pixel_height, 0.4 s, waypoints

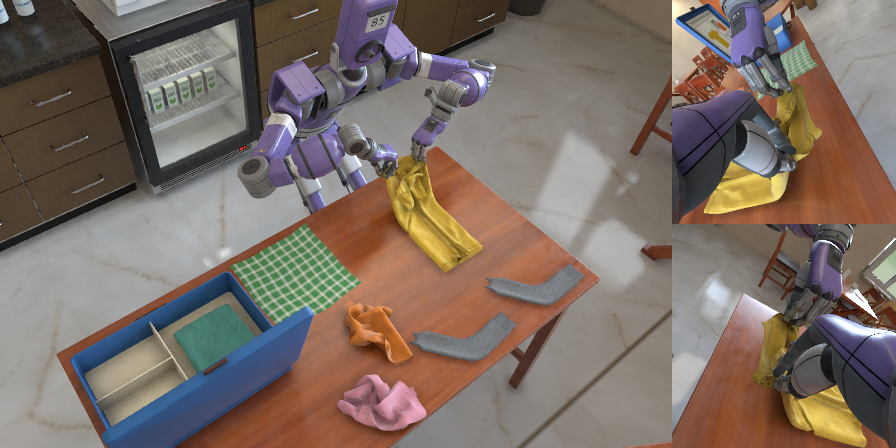R 188 1340 1341, 8 100 3, 91 -8 41, 0, tips 15 42 124, 22 55 126, 4 59 124, -12 52 121. L 307 1344 1419, -6 100 -7, 64 9 76, 0, tips 15 -38 125, 21 -52 126, 4 -52 125, -13 -47 121. Base. Camera 1486, 3 77 64, 100 -3 0

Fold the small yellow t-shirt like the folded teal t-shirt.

R391172174500501500500t502515494i499490496m500497499r500500500 L426156166500500500500t502482494i499512495m500503498r500500500 B500500500
